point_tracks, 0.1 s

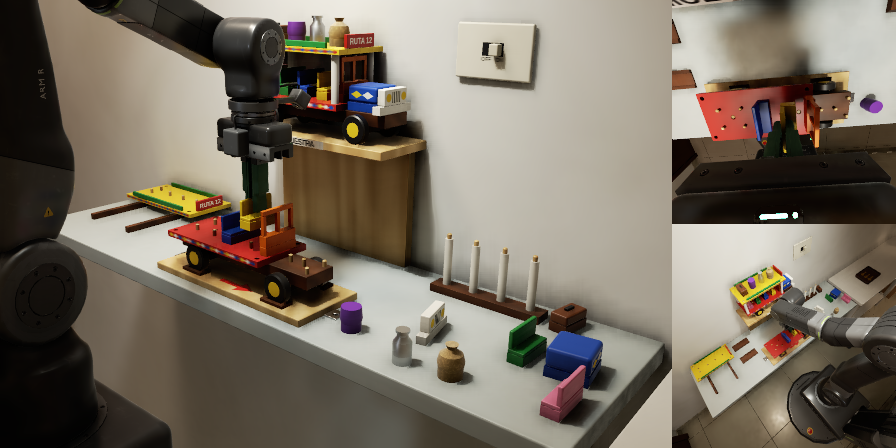R -118 -31 1010, -1 95 32, 75 21 -62, 5. Base. Camera 1222, 1 -95 -32
0: (252.7, 120.4, 0.973)
1: (249.4, 200.0, 1.018)
2: (260.9, 203.3, 1.003)
base: (0.000, 0.000, 0.000)

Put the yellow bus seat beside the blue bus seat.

0: (252.1, 124.0, 0.974)
1: (250.0, 203.7, 1.018)
2: (259.3, 206.3, 1.006)
